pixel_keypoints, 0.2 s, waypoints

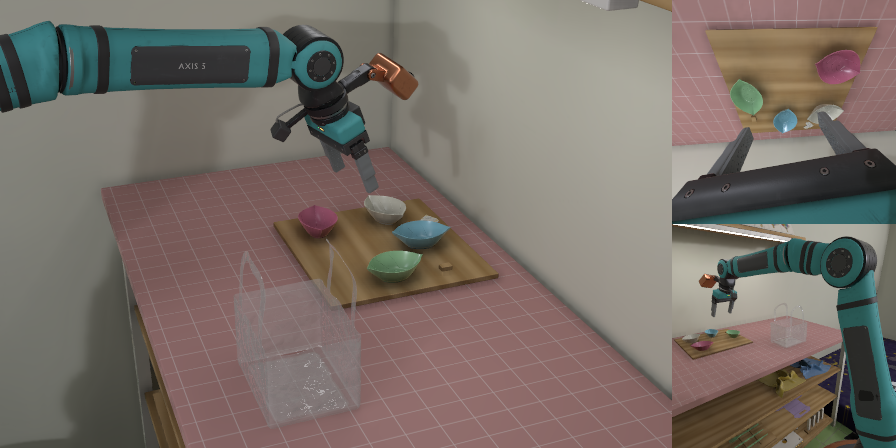R 29 -83 1540, 31 75 59, -53 -37 76, 90. Camera 790, 0 -89 -45

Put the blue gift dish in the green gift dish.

R497337511538441511502407510
